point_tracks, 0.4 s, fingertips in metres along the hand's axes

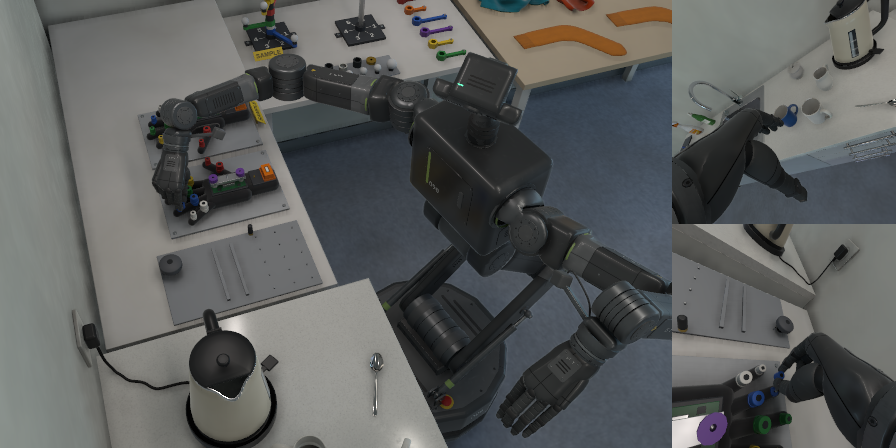R -382 -52 1717, -4 66 75, -17 73 -66, 2, tips 15 35 124, 16 59 125, 6 45 63, -10 43 56, -22 42 51. L 318 282 1132, -4 62 79, 83 -42 37, 96, tips 15 12 123, 21 -106 124, 4 -106 125, -13 -107 122, -28 -104 102. Base. Camera 2250, 4 -62 -78
0: (174.0, 166.8, 1.627)
1: (181.9, 198.7, 1.724)
2: (179.1, 205.0, 1.710)
3 thumb: (0.015, 0.035, 0.124)
4 index: (0.016, 0.059, 0.125)
5 middle: (0.006, 0.045, 0.063)
6 ring: (-0.010, 0.043, 0.056)
7 little: (-0.022, 0.042, 0.051)
10: (550.7, 362.4, 1.038)
11: (555.6, 378.5, 1.153)
12: (503.7, 414.7, 1.111)
13 thumb: (0.015, 0.012, 0.123)
14 index: (0.021, -0.106, 0.124)
15 middle: (0.004, -0.106, 0.125)
16 ring: (-0.013, -0.107, 0.122)
17 little: (-0.028, -0.104, 0.102)
base: (0.000, 0.000, 0.000)

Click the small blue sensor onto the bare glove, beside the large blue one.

0: (170.2, 165.5, 1.645)
1: (178.3, 197.4, 1.742)
2: (175.1, 203.0, 1.729)
3 thumb: (0.017, 0.047, 0.121)
4 index: (0.018, 0.047, 0.121)
7 little: (-0.021, 0.041, 0.052)
